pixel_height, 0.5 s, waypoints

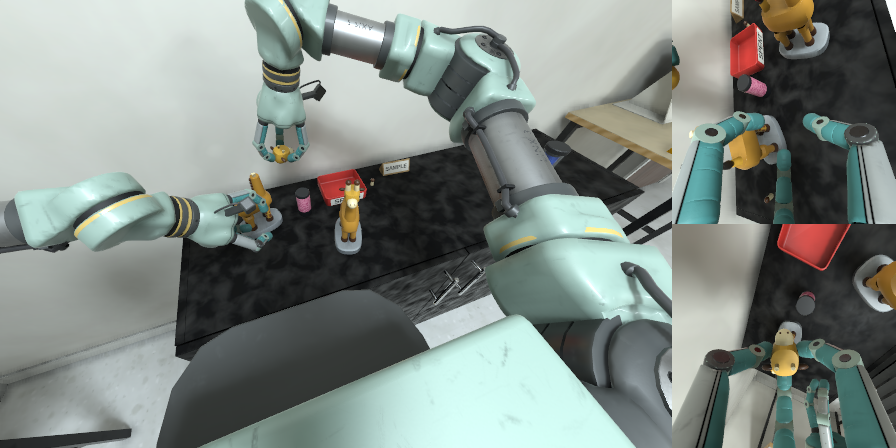R -122 295 446, -20 97 12, 20 16 -97, 30, tips 0 -22 146, 21 12 147, -20 12 146. L -164 376 305, 41 75 53, 61 20 -76, 50, tips 0 33 146, 29 -17 146, -28 -17 147. Base. Camera 506, 0 78 63, 100 0 0

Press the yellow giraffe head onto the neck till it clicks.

R246158207488511476485t500511495i486491493m512493494 L257223130500500500499t500500500i500500500m500500500 B500500500
